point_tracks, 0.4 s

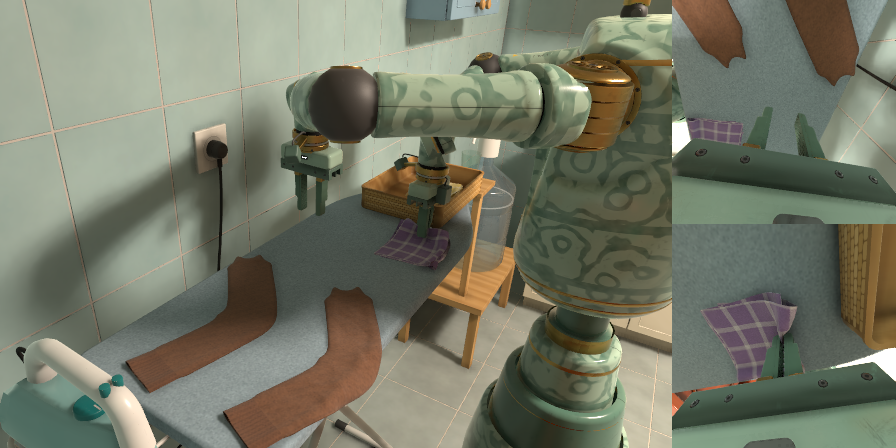R 194 15 1128, -6 91 40, 57 -30 76, 4. L -48 -35 990, -3 89 46, -84 -27 48, 33. Base. Camera 1416, 3 -90 -44
0: (429.6, 178.4, 1.080)
1: (420.0, 231.4, 1.119)
2: (424.7, 228.1, 1.137)
10: (310.5, 145.7, 0.935)
11: (299.5, 201.4, 1.003)
12: (321.4, 208.3, 0.978)
base: (0.000, 0.000, 0.000)

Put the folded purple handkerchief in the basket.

0: (431.3, 139.6, 1.033)
1: (420.9, 196.5, 1.071)
2: (426.5, 193.3, 1.092)
10: (310.6, 145.7, 0.935)
11: (299.6, 201.4, 1.003)
12: (321.5, 208.2, 0.978)
